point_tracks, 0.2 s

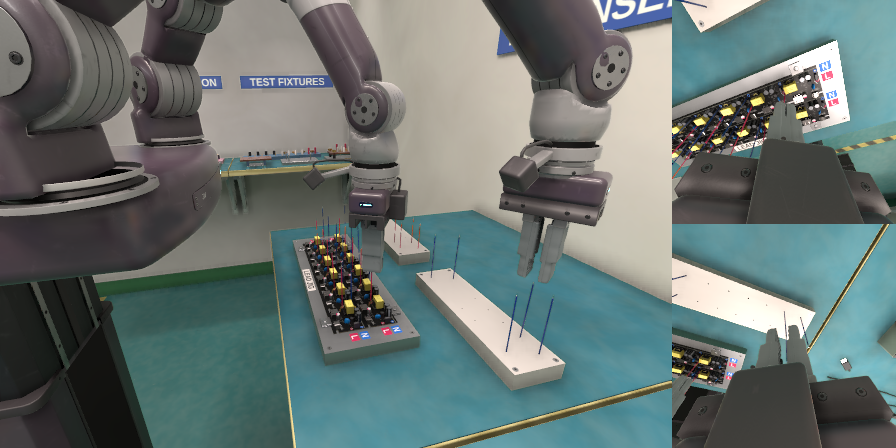R 252 55 402, 3 94 35, 71 23 -67, 12. L 57 59 494, 2 93 36, -32 34 -88, 0. Base. Camera 326, -2 -94 -35
0: (555.7, 171.7, 0.360)
1: (521.3, 262.4, 0.413)
2: (550.2, 270.5, 0.391)
10: (373.3, 185.5, 0.451)
11: (370.4, 264.3, 0.485)
12: (373.3, 258.5, 0.502)
base: (0.000, 0.000, 0.000)

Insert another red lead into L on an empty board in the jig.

0: (554.1, 170.8, 0.361)
1: (520.1, 261.3, 0.414)
2: (548.9, 269.4, 0.392)
10: (372.5, 185.2, 0.452)
11: (369.7, 263.8, 0.486)
12: (372.6, 258.0, 0.504)
